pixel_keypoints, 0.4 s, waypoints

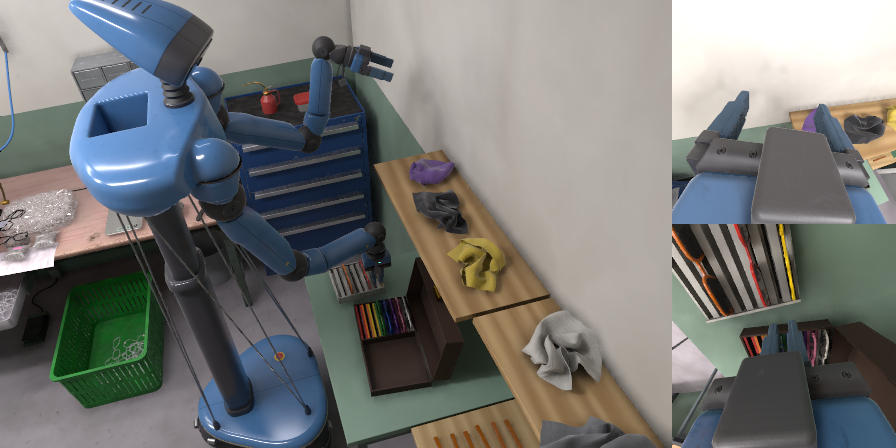R 150 198 1826, 9 75 65, 98 -19 9, 14. L 173 -505 1648, 95 27 12, -9 66 -74, 94. Base. Camera 1463, -9 -75 -66

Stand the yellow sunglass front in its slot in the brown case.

R538523538535558537543556537 L517252500 B500500500
